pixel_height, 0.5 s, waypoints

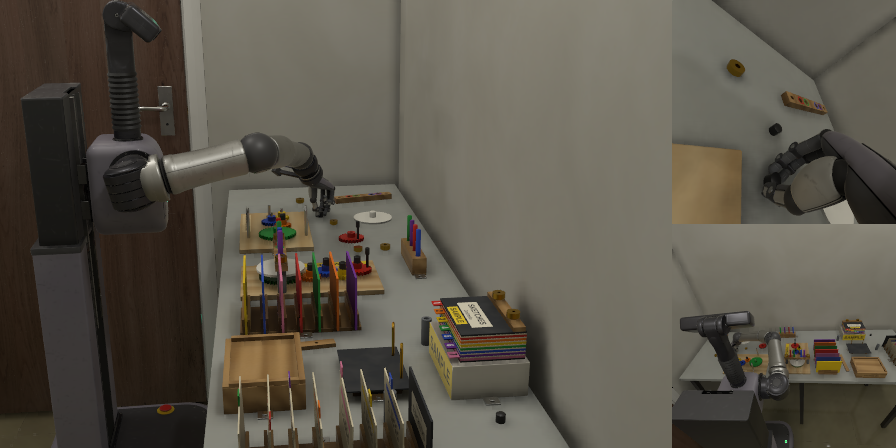R -50 638 2124, -1 100 0, 62 1 79, 9, tips 13 28 105, 20 49 106, 5 50 106, -8 34 53. Base. Camera 655, 0 30 95, 100 1 0

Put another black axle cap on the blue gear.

R295197070500515500491t500506498i499496498m500496499r500500496 B500500500
